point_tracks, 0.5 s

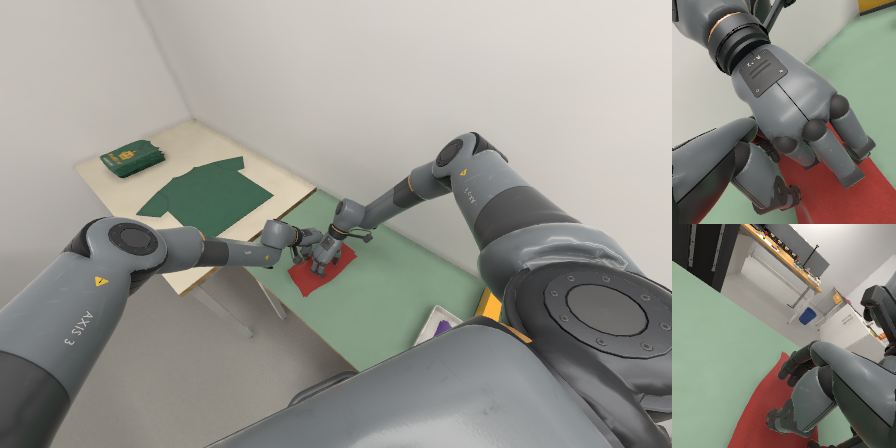R -27 149 774, -1 62 78, -74 53 -42, 44, tips 17 16 124, 26 77 125, 6 77 125, -13 40 67. L -77 104 811, 0 63 77, -74 52 -42, 44, tips 17 -17 123, 26 -77 124, 6 -77 125, -13 -40 66. Base. Camera 740, 0 -63 -78
0: (326.2, 247.5, 0.680)
1: (333.9, 260.5, 0.788)
2: (320.0, 271.7, 0.761)
3: (0.017, 0.016, 0.124)
4: (0.026, 0.077, 0.125)
5: (0.006, 0.077, 0.125)
6: (-0.013, 0.040, 0.067)
10: (310.9, 231.6, 0.718)
11: (306.7, 256.7, 0.797)
12: (320.5, 246.7, 0.824)
13: (0.017, -0.017, 0.123)
14: (0.026, -0.077, 0.124)
15: (0.006, -0.077, 0.125)
16: (-0.013, -0.040, 0.066)
base: (0.000, 0.000, 0.000)

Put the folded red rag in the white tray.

0: (325.7, 247.8, 0.710)
1: (333.6, 260.7, 0.817)
2: (319.5, 270.8, 0.792)
6: (-0.013, 0.040, 0.066)
10: (311.4, 232.5, 0.748)
11: (307.0, 256.4, 0.828)
12: (320.8, 247.3, 0.853)
